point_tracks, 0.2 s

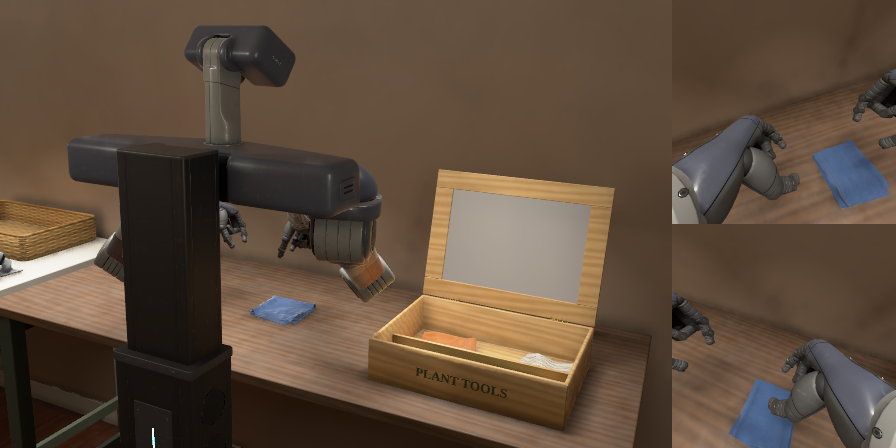R -130 70 1865, -41 80 44, 46 -23 86, 27, tips 15 17 125, 15 76 125, 6 44 74, -10 40 66, -21 40 60. L -273 46 1935, 39 92 5, -45 24 -86, 27, tips 15 -18 124, 15 -76 125, 7 -43 74, -10 -41 66, -21 -39 60. Base. Camera 1538, 2 -97 -25
0: (304.2, 213.0, 1.812)
1: (281.8, 251.4, 1.845)
2: (291.1, 246.7, 1.885)
3: (0.015, 0.017, 0.125)
4: (0.015, 0.076, 0.125)
5: (0.006, 0.044, 0.074)
6: (-0.010, 0.040, 0.066)
7: (-0.021, 0.040, 0.060)
10: (219.5, 199.8, 1.929)
11: (231.8, 241.8, 1.915)
12: (241.5, 237.5, 1.955)
13: (0.015, -0.018, 0.124)
14: (0.015, -0.076, 0.125)
15: (0.007, -0.043, 0.074)
16: (-0.010, -0.041, 0.066)
17: (-0.021, -0.039, 0.060)
base: (0.000, 0.000, 0.000)

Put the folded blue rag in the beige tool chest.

0: (306.9, 219.0, 1.816)
1: (284.5, 257.3, 1.848)
2: (293.7, 252.5, 1.889)
3: (0.015, 0.017, 0.124)
5: (0.006, 0.044, 0.075)
7: (-0.021, 0.040, 0.059)
10: (224.6, 205.3, 1.928)
11: (237.1, 247.3, 1.914)
12: (246.7, 242.9, 1.954)
16: (-0.010, -0.041, 0.067)
